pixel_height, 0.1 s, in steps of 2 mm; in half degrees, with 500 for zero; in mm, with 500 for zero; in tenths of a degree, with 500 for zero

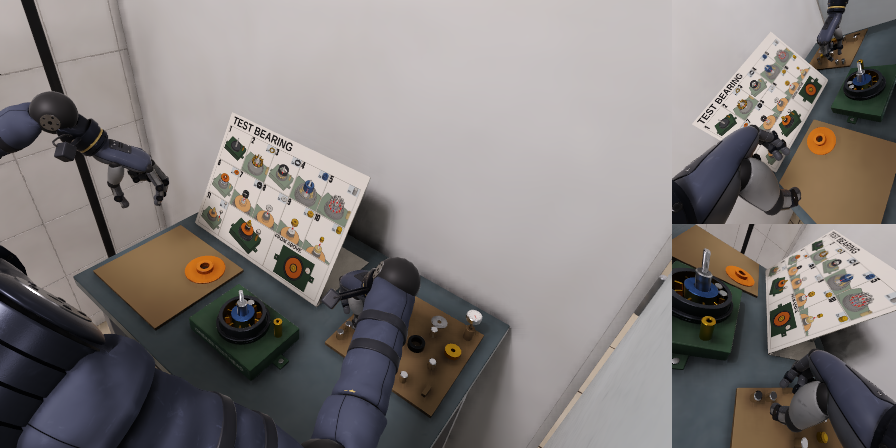R 72 685 584, 1 100 0, -37 0 93, 13, tips 15 27 125, 15 66 125, 6 43 74, -9 41 66, -21 39 60. L -370 554 759, 0 100 0, -94 0 -34, 47, tips 15 -16 125, 24 -78 126, 7 -78 125, -10 -40 66, -21 -39 59. Base. Camera 1568, 4 62 79, 100 -6 0

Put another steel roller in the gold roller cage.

R349316440500500500501t500500500i500500500m500500500l500500500 L140199507500500500501t500500500i500501500m500500500r500500500l500500500 B500500500
